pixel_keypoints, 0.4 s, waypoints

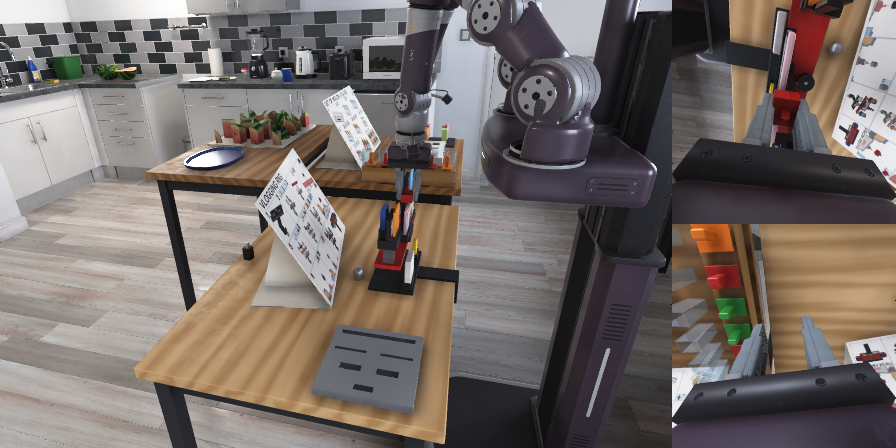R 262 -273 1395, 3 90 43, -13 43 -89, 43. L 173 -72 1035, 3 89 45, -96 -10 25, 27. Base. Camera 607, -3 -90 -43

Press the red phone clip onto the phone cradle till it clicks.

R581317500579370500580377500 L572383500555453503585456497 B499500500
